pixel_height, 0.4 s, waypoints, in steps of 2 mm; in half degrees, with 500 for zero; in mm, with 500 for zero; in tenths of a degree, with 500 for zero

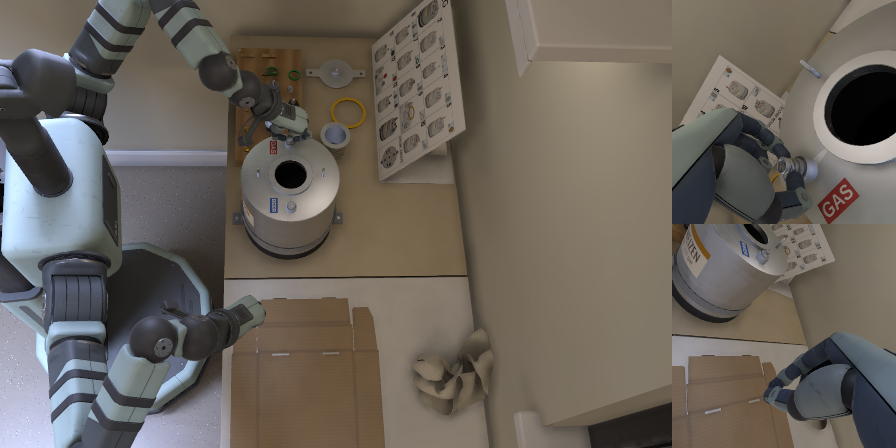R -60 1216 329, 0 100 0, 74 0 68, 0, tips 13 37 104, 14 46 105, 5 37 57, -8 35 50. L 16 1259 743, -2 100 5, -100 -2 -4, 7, tips 14 -24 91, 16 -50 91, 5 -37 56, -8 -35 49. Base. Camera 2264, 8 91 40, 100 -9 0

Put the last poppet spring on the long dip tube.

R243320524500500500501t500502499i500497499m500500500r500500500 L290128506500500500507t500503500i499492500m500500506r500501506 B500500500
